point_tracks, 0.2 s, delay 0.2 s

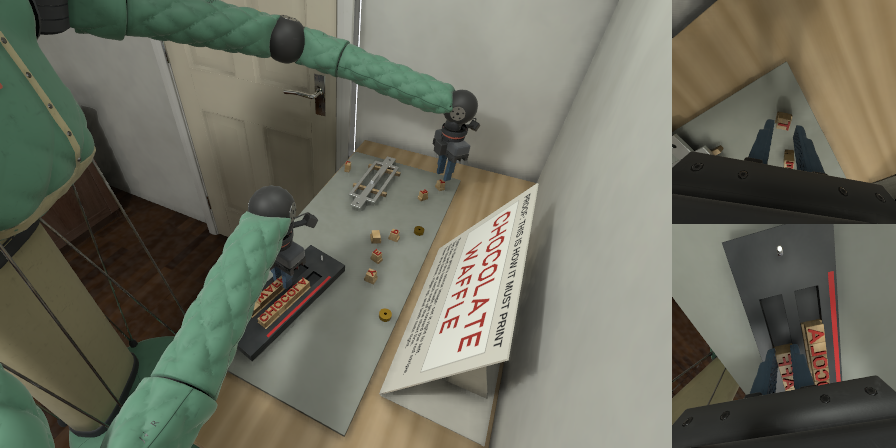R -120 125 845, 0 74 68, 79 42 -46, 19. L 324 -152 1124, -1 74 67, 34 63 -69, 28. Base. Camera 709, 1 -74 -67
0: (276.2, 240.8, 0.764)
1: (275.5, 274.2, 0.854)
2: (287.9, 282.6, 0.837)
10: (451.8, 136.4, 1.044)
11: (447.5, 176.6, 1.108)
12: (438.8, 167.9, 1.141)
base: (0.000, 0.000, 0.000)

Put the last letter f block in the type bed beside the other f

0: (276.3, 240.6, 0.764)
1: (273.3, 272.5, 0.857)
2: (290.5, 284.2, 0.832)
10: (449.1, 146.0, 1.065)
11: (444.0, 183.5, 1.134)
12: (438.0, 177.6, 1.157)
